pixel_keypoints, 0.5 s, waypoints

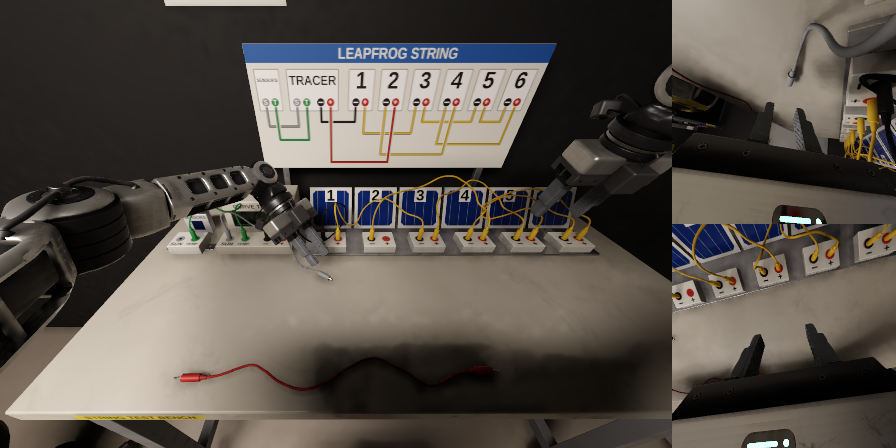R 390 -27 406, 0 62 79, 100 0 0, 59. L -41 70 524, 59 80 11, 56 -50 66, 28. Base. Head 0 37. Camera 440, 0 -80 -60

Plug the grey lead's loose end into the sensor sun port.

R787387500698476500743476500 L449485517487539516474557517 B500500500
